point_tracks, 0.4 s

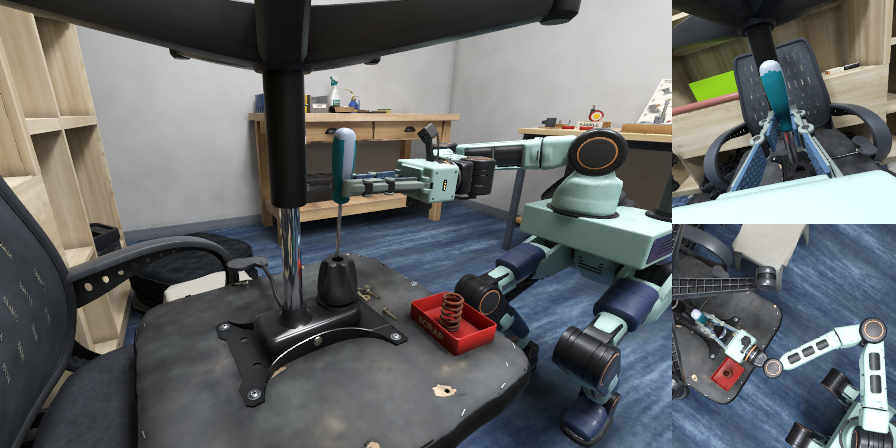R 21 -60 494, -89 12 -44, -46 -31 83, 21. Base. Camera 886, 0 -94 -33
0: (409.3, 179.7, 0.548)
1: (355.4, 187.3, 0.477)
2: (342.3, 181.8, 0.512)
base: (0.000, 0.000, 0.000)

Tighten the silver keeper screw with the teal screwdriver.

0: (377.9, 172.9, 0.597)
1: (350.8, 183.8, 0.495)
2: (339.8, 182.1, 0.505)
